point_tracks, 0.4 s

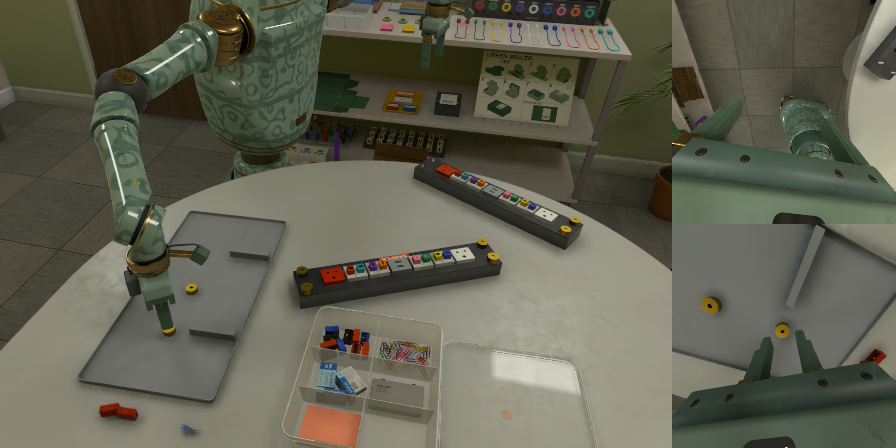R -314 166 948, -1 79 61, 41 56 -72, 32. L 283 -488 1521, -1 80 61, -47 53 -71, 110. Base. Camera 763, 1 -80 -61
0: (150.1, 265.1, 0.875)
1: (161.1, 304.1, 0.967)
2: (166.1, 323.8, 0.929)
10: (436.5, 14.4, 1.448)
11: (423.6, 63.8, 1.475)
12: (438.3, 50.3, 1.567)
base: (0.000, 0.000, 0.000)

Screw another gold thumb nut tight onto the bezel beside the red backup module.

0: (149.2, 272.5, 0.880)
1: (159.9, 310.8, 0.972)
2: (164.8, 330.6, 0.934)
10: (436.7, 14.5, 1.448)
11: (423.7, 63.9, 1.475)
12: (438.5, 50.4, 1.567)
